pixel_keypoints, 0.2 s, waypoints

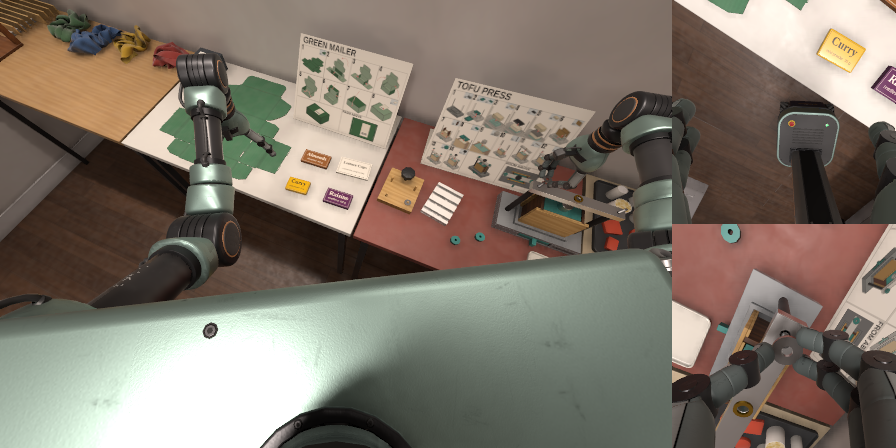R 598 -127 708, 1 38 93, -13 -92 37, 14, tips 0 -15 145, 12 17 146, -12 14 146. L -252 -192 699, 0 40 92, 99 -10 4, 126, tips 0 75 145, 12 -74 147, -12 -74 147. Base. Camera 832, 0 -39 -92

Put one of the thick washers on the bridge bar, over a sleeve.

R751394511712438514709429506t500508497i500492497m500495498 L391345501435392500382399501 B500500500
